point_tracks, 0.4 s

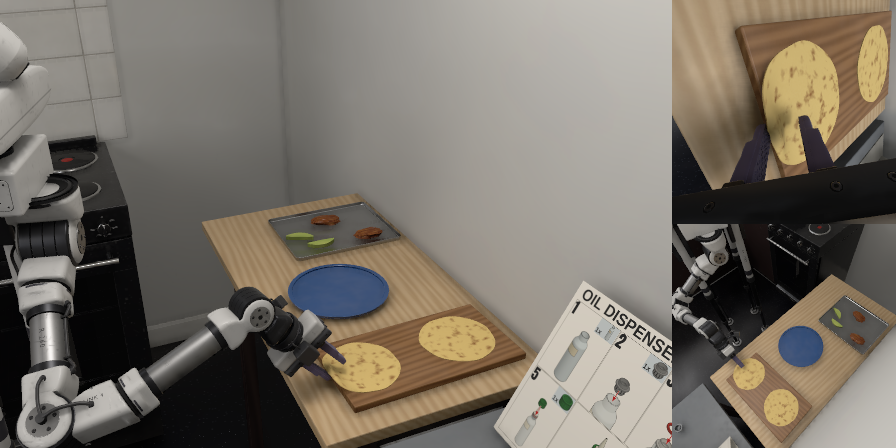R -8 270 1316, 61 55 57, 68 -73 -2, 32. Base. Camera 863, -2 -90 -44
0: (289.7, 336.0, 1.248)
1: (321.4, 374.8, 1.317)
2: (339.9, 354.8, 1.316)
base: (0.000, 0.000, 0.000)

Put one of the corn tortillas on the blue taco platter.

0: (289.6, 336.3, 1.248)
1: (326.9, 368.8, 1.317)
2: (334.1, 361.1, 1.317)
